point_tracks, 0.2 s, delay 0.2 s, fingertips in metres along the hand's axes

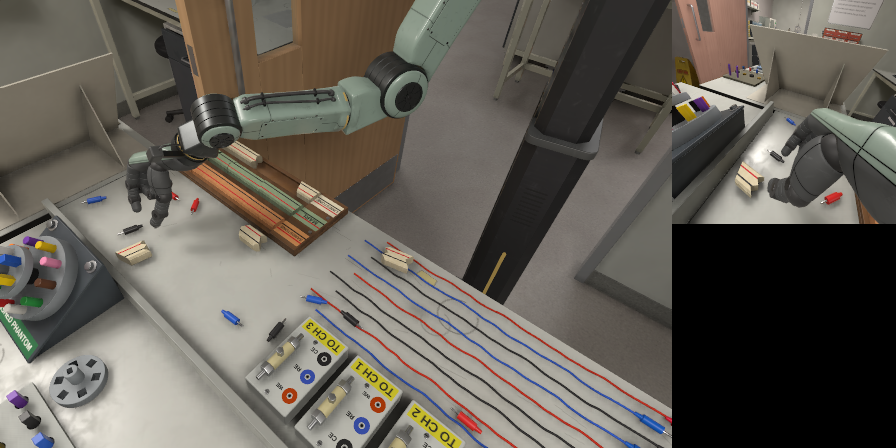R -372 -24 789, -30 86 41, -78 -47 41, 25, tips 20 25 148, 20 87 150, 8 52 89, -13 49 79. Base. Camera 637, 3 -70 -72
0: (152.5, 153.6, 0.740)
1: (152.4, 215.9, 0.780)
2: (138.9, 205.5, 0.799)
3 thumb: (0.020, 0.025, 0.148)
4 index: (0.020, 0.087, 0.150)
5 middle: (0.008, 0.052, 0.089)
6 ring: (-0.013, 0.049, 0.079)
base: (0.000, 0.000, 0.000)

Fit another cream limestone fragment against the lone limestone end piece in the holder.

0: (155.0, 172.7, 0.723)
1: (144.4, 233.8, 0.759)
2: (135.8, 220.1, 0.783)
